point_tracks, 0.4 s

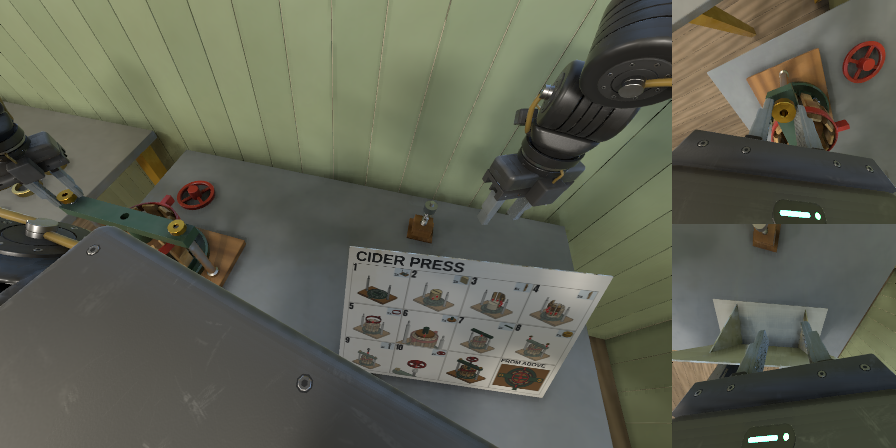R 282 -17 488, 0 57 82, 98 -15 10, 46. L -557 -60 584, 0 57 82, 78 -51 36, 30. Base. Camera 682, 0 -57 -82
0: (540.2, 160.3, 0.389)
1: (481.2, 215.9, 0.484)
2: (516.8, 210.2, 0.491)
10: (9.4, 148.3, 0.485)
11: (77.8, 188.3, 0.593)
12: (50.4, 199.9, 0.575)
base: (0.000, 0.000, 0.000)

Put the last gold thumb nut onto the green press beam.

0: (539.9, 160.2, 0.390)
1: (481.0, 215.7, 0.485)
2: (516.5, 210.0, 0.491)
10: (10.1, 149.2, 0.486)
11: (70.4, 193.9, 0.586)
12: (59.6, 195.5, 0.584)
